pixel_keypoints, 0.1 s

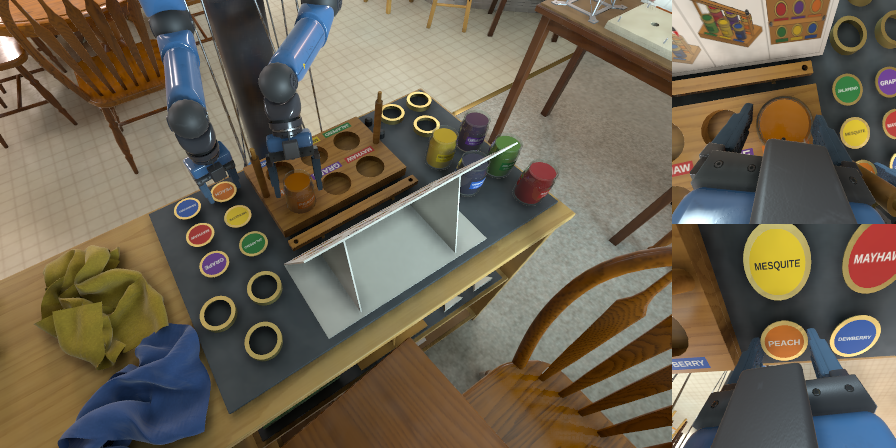R -284 -86 895, 4 54 84, -79 54 -31, 64. L -85 -83 813, 14 89 44, -98 19 -8, 84. Base. Camera 723, -4 -54 -84

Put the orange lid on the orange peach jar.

R369395497399435496373458498 L452363497 B500500500
